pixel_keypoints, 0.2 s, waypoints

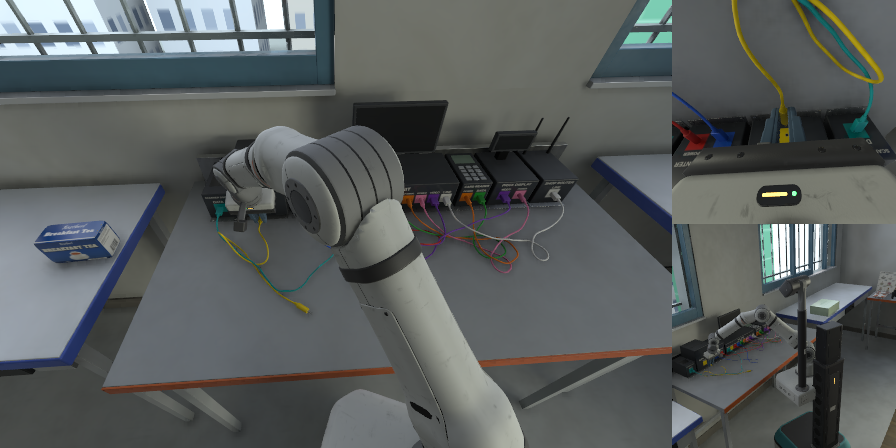R -209 -16 788, -2 41 91, -100 5 -5, 11. Base. Head 17 46. Camera 603, 0 -70 -72

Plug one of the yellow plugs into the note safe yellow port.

R413458498427490498420490499 B500500500
